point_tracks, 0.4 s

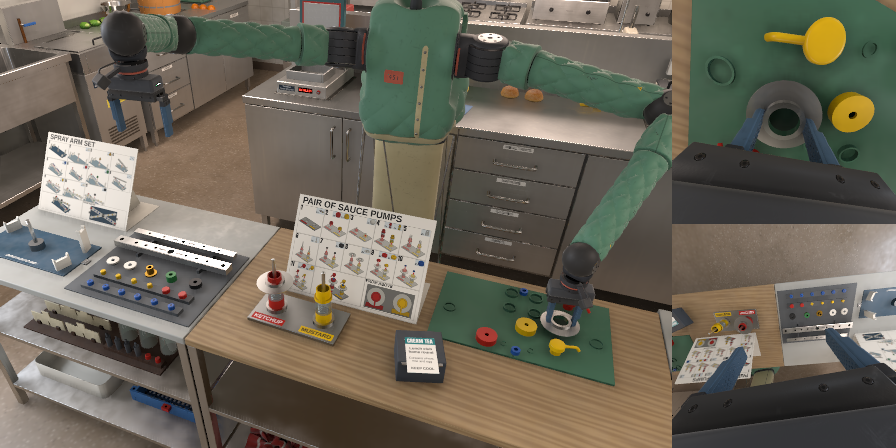R -437 -219 1166, 0 83 55, -97 -14 20, 110. L 627 265 1419, 0 84 55, -97 -13 20, 55. Base. Camera 1044, 0 -84 -55
0: (132.5, 75.0, 1.099)
1: (169.5, 129.9, 1.153)
2: (118.6, 124.3, 1.178)
10: (571.0, 285.1, 1.354)
11: (546.0, 316.0, 1.427)
12: (574.4, 320.4, 1.412)
base: (0.000, 0.000, 0.000)

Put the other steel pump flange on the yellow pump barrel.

0: (132.2, 75.0, 1.100)
1: (169.3, 129.9, 1.153)
2: (118.3, 124.4, 1.179)
10: (542.4, 272.2, 1.327)
11: (520.2, 304.6, 1.400)
12: (545.2, 308.4, 1.387)
